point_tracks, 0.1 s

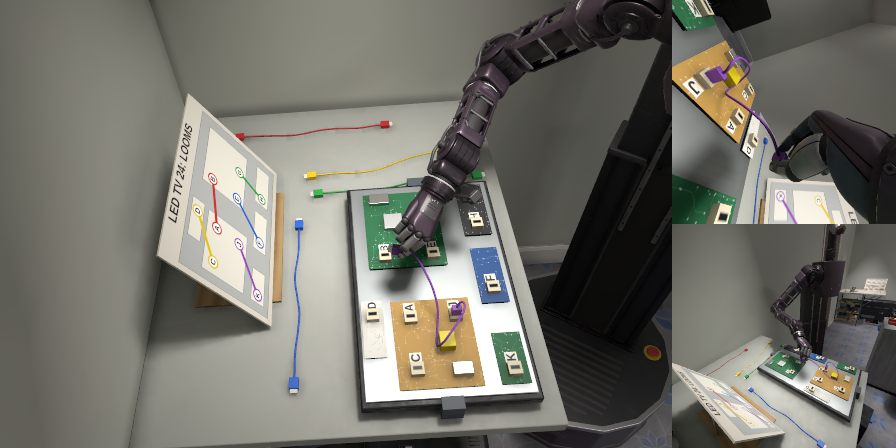R 125 49 1103, -52 64 57, -19 56 -81, 0, tips 13 28 105, 14 48 106, 5 30 72, -8 34 50, -18 33 45. Base. Camera 1040, -6 -62 -78
0: (441.5, 207.2, 1.035)
1: (402.1, 245.9, 1.111)
2: (401.1, 252.3, 1.095)
3: (0.013, 0.028, 0.105)
4: (0.014, 0.048, 0.106)
5: (0.005, 0.030, 0.072)
6: (-0.008, 0.034, 0.050)
7: (-0.018, 0.033, 0.045)
base: (0.000, 0.000, 0.000)

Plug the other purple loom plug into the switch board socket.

0: (440.8, 203.9, 1.019)
1: (409.0, 251.4, 1.090)
2: (408.8, 257.5, 1.073)
3: (0.014, 0.039, 0.102)
4: (0.015, 0.037, 0.102)
7: (-0.017, 0.033, 0.046)
